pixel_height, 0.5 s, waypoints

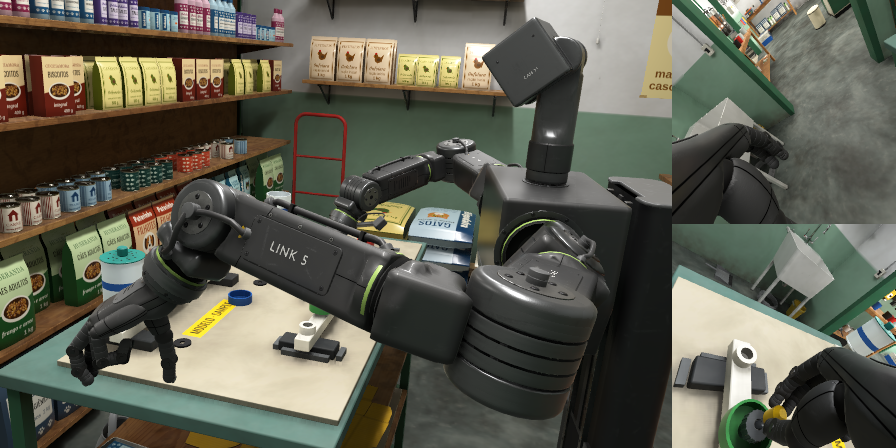R -2 459 1165, -1 100 1, -78 0 -63, 9, tips 13 28 104, 20 49 105, 5 50 105, -8 36 47, -18 35 43. L -203 333 553, 0 100 0, 100 0 5, 69, tips 13 2 105, 20 -80 105, 5 -80 105, -8 -33 55, -18 -33 50. Base. Camera 598, 1 28 96, 100 -5 0

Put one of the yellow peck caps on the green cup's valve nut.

R323284126501500501491t501511497i499496499m500495498r500500500l500500500 L128371265500500500499t500499500i500500500m500500500r500499499l500500500 B500500500
